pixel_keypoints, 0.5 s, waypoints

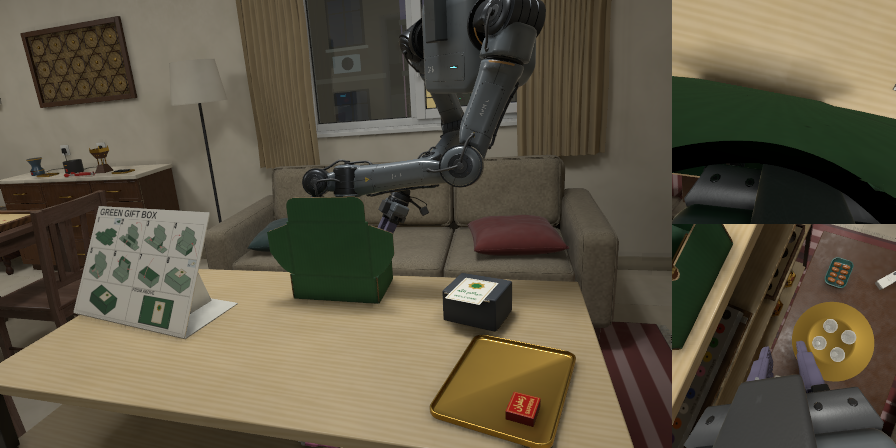R 142 46 1516, -40 91 14, -25 -25 94, 36. L -41 99 1273, 3 100 9, -94 0 34, 75. Base. Camera 545, -10 -95 -29

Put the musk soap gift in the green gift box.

R560468500 L484518513471584512501586514 B500500500
